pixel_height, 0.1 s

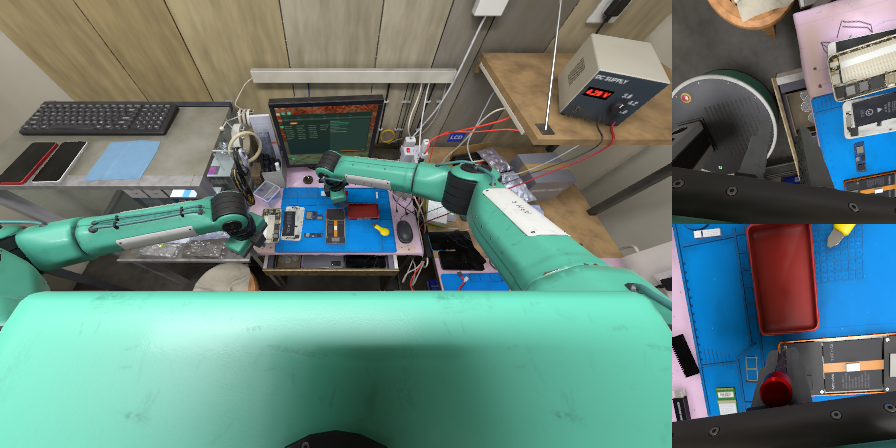R 28 699 492, 22 97 5, 8 4 -100, 6. L -237 630 273, 0 100 0, 41 0 91, 26. Base. Head 0 60. Camera 765, 0 87 50, 100 0 0

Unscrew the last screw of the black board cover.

R343204060500439498494 L257248134500500500500 B500500500
